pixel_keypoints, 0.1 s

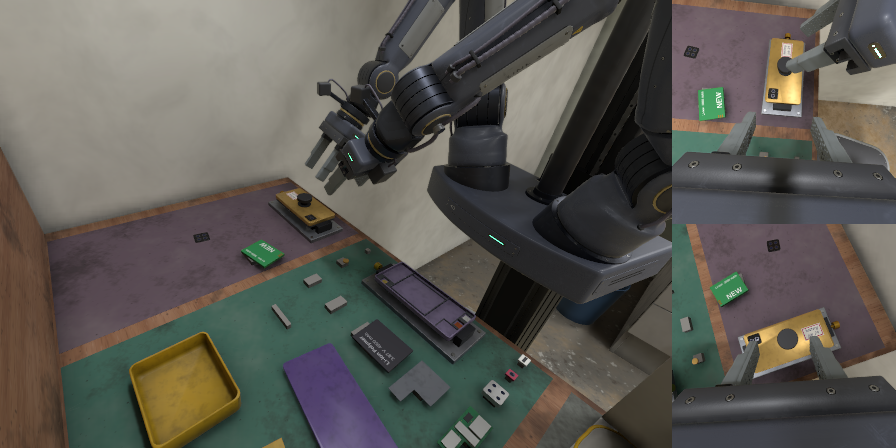R -44 -124 717, -58 78 25, -40 -53 75, 60. L 20 -78 614, -44 39 81, 78 -29 56, 65. Base. Camera 423, 9 -83 -55

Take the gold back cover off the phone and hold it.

R511348500486427500474406500 L544383500525431500492445499 B500500500
